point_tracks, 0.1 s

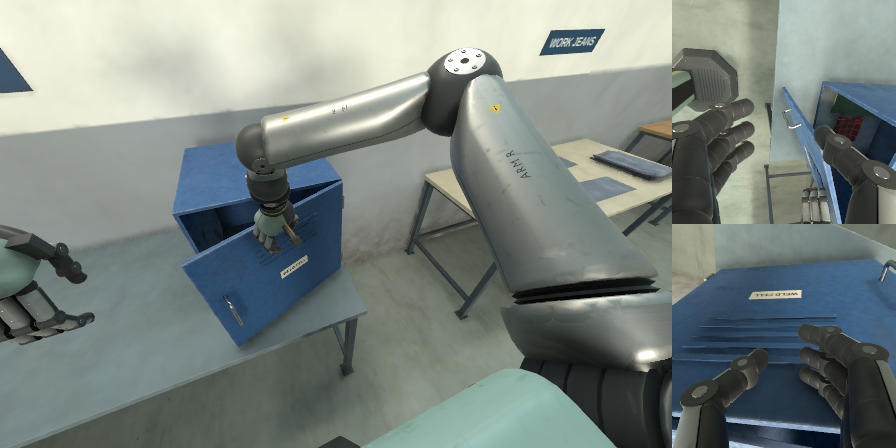R -150 34 633, -11 50 86, -73 55 -41, 28, tips 0 -24 145, 23 22 146, 0 22 147, -23 22 146. L -394 109 346, -7 62 78, -37 -74 55, 56, tips 0 38 145, 23 -36 147, 0 -36 147, -23 -36 147. Base. Head -22 42. Camera 867, 0 -74 -67
0: (274.0, 211.8, 0.530)
1: (286.3, 230.7, 0.643)
2: (271.6, 240.9, 0.623)
3: (0.000, -0.024, 0.145)
4: (0.023, 0.022, 0.146)
5: (0.000, 0.022, 0.147)
6: (-0.023, 0.022, 0.146)
10: (-24.9, 255.8, 0.252)
11: (73.7, 274.9, 0.367)
12: (60.4, 322.4, 0.325)
13: (0.000, 0.038, 0.145)
14: (0.023, -0.036, 0.147)
15: (0.000, -0.036, 0.147)
16: (-0.023, -0.036, 0.147)
base: (0.000, 0.000, 0.000)
head: (-0.385, 0.732)

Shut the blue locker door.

0: (268.3, 208.3, 0.539)
1: (281.5, 227.6, 0.653)
2: (266.0, 236.8, 0.634)
4: (0.023, 0.022, 0.147)
10: (-24.6, 255.6, 0.253)
11: (73.7, 274.8, 0.368)
12: (60.3, 322.3, 0.326)
16: (-0.023, -0.037, 0.146)
head: (-0.383, 0.731)
